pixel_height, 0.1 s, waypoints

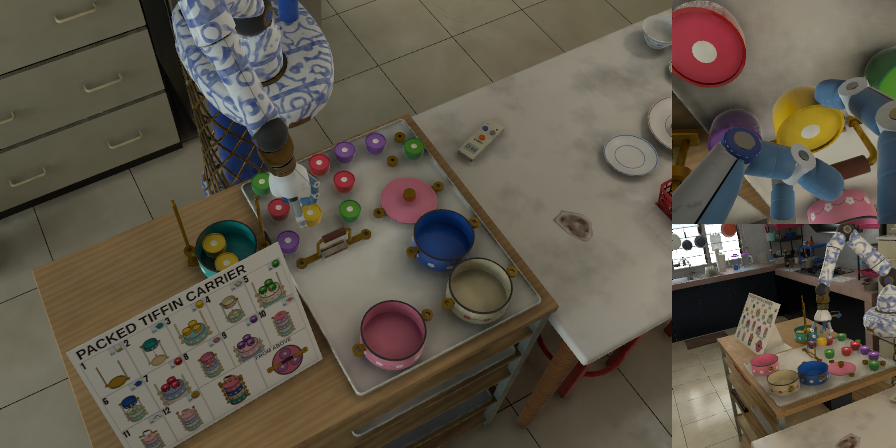R -89 1350 922, 20 98 -8, 93 -22 -30, 48, tips 0 29 102, 30 15 147, -30 16 147. Base. Camera 1419, -1 84 55, 100 1 0

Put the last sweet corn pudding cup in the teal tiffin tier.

R246201112502447499485t500500500i483497495m518499495 B500500500
